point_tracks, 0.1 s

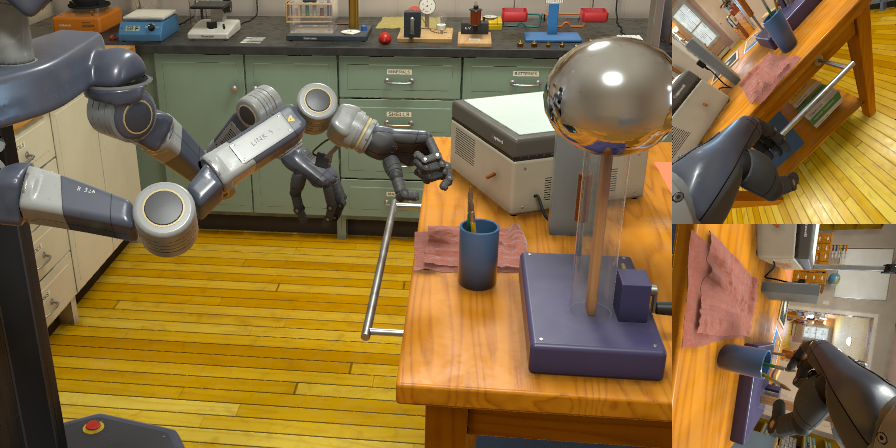R 156 -45 1410, 49 80 -35, 82 -29 48, 29, tips 16 17 107, 16 77 108, 6 44 74, -10 39 64, -22 39 58. L -40 -11 1693, 2 92 40, -94 -12 32, 32, tips 15 -23 124, 21 -69 125, 4 -71 125, -12 -72 122, -28 -74 109. Camera 1463, -2 -92 -40
0: (394.0, 137.8, 1.453)
1: (420.6, 199.1, 1.398)
2: (444.0, 190.8, 1.422)
3: (0.016, 0.017, 0.107)
4: (0.016, 0.077, 0.108)
5: (0.006, 0.044, 0.074)
6: (-0.010, 0.039, 0.064)
7: (-0.022, 0.039, 0.058)
10: (312.7, 158.1, 1.645)
11: (301.9, 215.5, 1.701)
12: (327.0, 218.7, 1.685)
13: (0.015, -0.023, 0.124)
14: (0.021, -0.069, 0.125)
15: (0.004, -0.071, 0.125)
16: (-0.012, -0.072, 0.122)
17: (-0.028, -0.074, 0.109)

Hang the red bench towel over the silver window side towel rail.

0: (389.2, 135.7, 1.424)
1: (408.0, 203.8, 1.380)
2: (433.5, 196.0, 1.400)
3: (0.016, 0.016, 0.107)
6: (-0.010, 0.040, 0.065)
7: (-0.021, 0.039, 0.059)
10: (317.5, 157.1, 1.640)
11: (306.5, 214.8, 1.696)
12: (331.5, 217.9, 1.680)
13: (0.015, -0.022, 0.124)
14: (0.021, -0.071, 0.125)
15: (0.004, -0.071, 0.126)
17: (-0.027, -0.074, 0.109)
